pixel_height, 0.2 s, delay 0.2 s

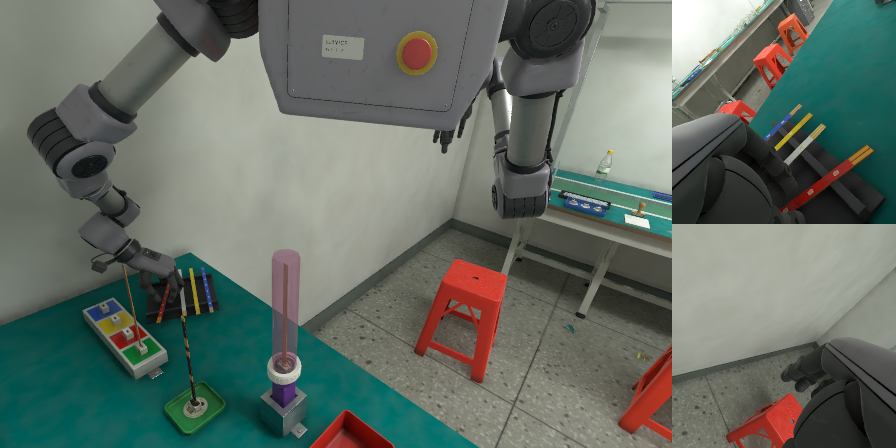R 316 228 1014, 0 100 0, 13 0 99, 96, tips 15 -12 123, 26 105 124, 5 106 125, -16 106 122, -40 102 103. L -397 617 754, 6 100 1, -98 6 -20, 14, tips 15 -32 124, 22 -61 125, 5 -62 125, -11 -40 66, -27 -38 59. Base. Camera 643, 3 44 90, 100 -8 0

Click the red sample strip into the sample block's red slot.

L163297024500500500494t500496500i500505500m500504500r500500499l500500499 B500500500
